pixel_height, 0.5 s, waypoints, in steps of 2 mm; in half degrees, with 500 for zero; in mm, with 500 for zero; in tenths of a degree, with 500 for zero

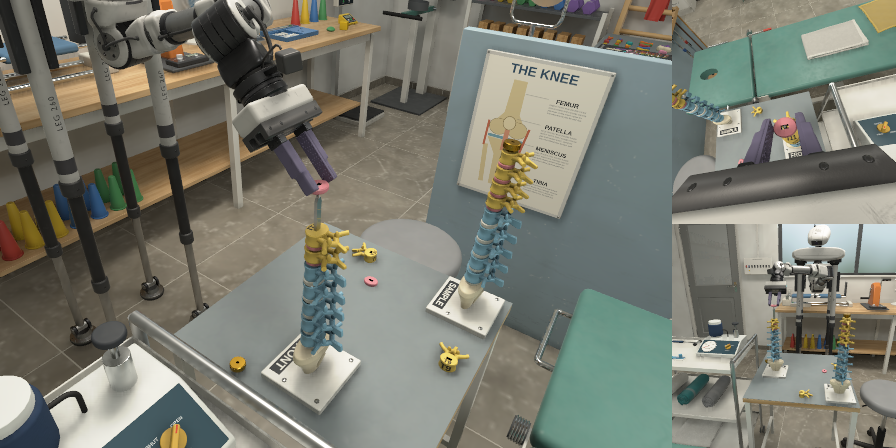R -9 294 544, 57 72 -39, -57 1 -82, 32. Base. Camera 1407, 3 56 83, 100 -5 0

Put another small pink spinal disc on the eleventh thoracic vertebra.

R316211530500500500494 B500500500
